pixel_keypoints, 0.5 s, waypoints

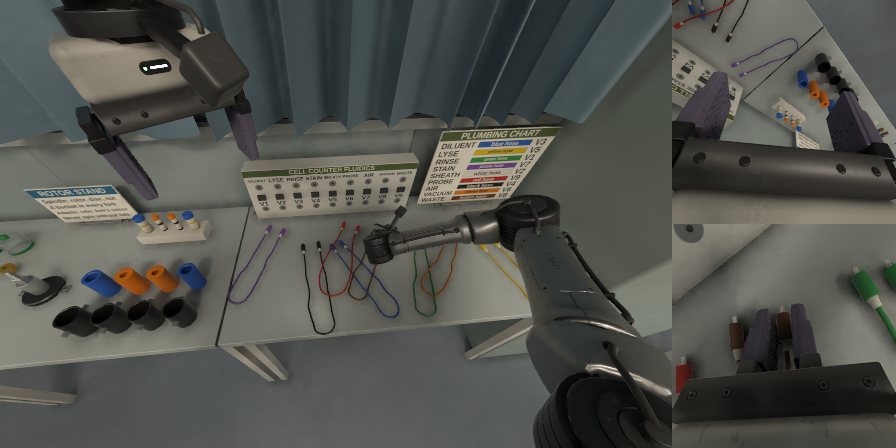R 185 25 766, 40 -23 89, 89 34 -31, 17. L -144 -67 234, 0 67 74, -76 48 -44, 94. Base. Camera 605, 0 -67 -74

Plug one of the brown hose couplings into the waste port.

R546519480551502480556505487 L279160499 B500500500
